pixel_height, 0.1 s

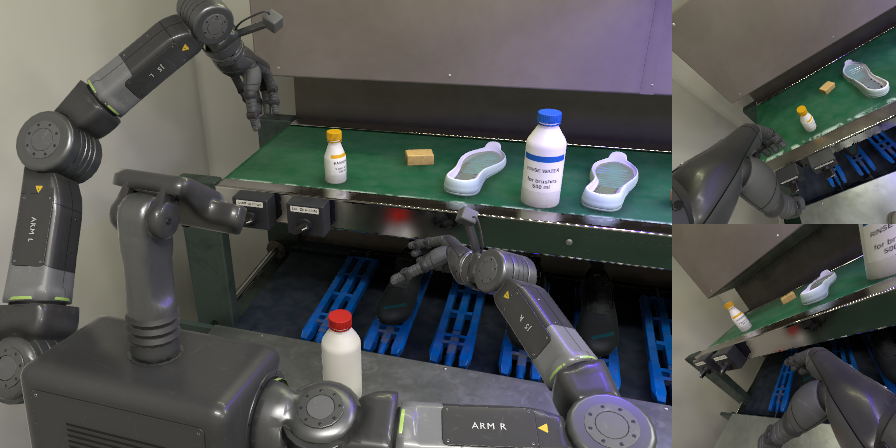R 105 596 1010, -85 42 33, 36 1 93, 96, tips 15 -12 123, 21 106 124, 4 106 125, -13 107 122, -28 104 102. L -142 353 1133, 14 99 -3, -23 0 -97, 74, tips 15 -2 124, 21 -92 126, 4 -92 125, -12 -92 122, -27 -92 108. Camera 854, -2 45 89, 100 4 0

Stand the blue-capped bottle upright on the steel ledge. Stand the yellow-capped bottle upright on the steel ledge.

R423234303500511501500t500499500i500500500m500500500r500500500l500500500 L271124476497490483501t500501500i500500499m500500500r500500500l499497499
